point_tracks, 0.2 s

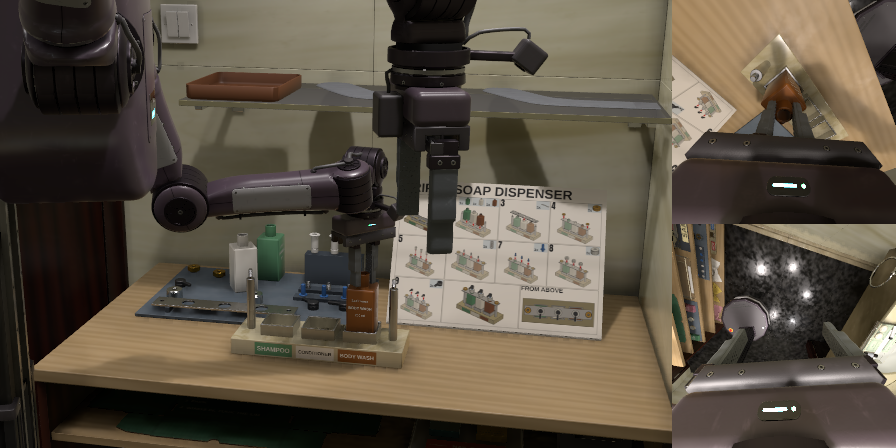R 77 -4 843, -1 96 28, 15 28 -95, 110. L 49 98 1726, -1 96 28, -82 16 -55, 23. Base. Camera 721, 1 -96 -28
0: (426.7, 83.2, 0.809)
1: (405.8, 199.9, 0.904)
2: (440.2, 239.9, 0.781)
10: (363.0, 213.2, 1.692)
11: (352.5, 278.9, 1.714)
12: (371.5, 274.5, 1.737)
base: (0.000, 0.000, 0.000)

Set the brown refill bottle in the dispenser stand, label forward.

0: (426.4, 83.1, 0.810)
1: (405.7, 199.8, 0.905)
2: (440.1, 239.6, 0.781)
10: (363.1, 214.1, 1.692)
11: (353.5, 279.5, 1.715)
12: (370.8, 275.5, 1.737)
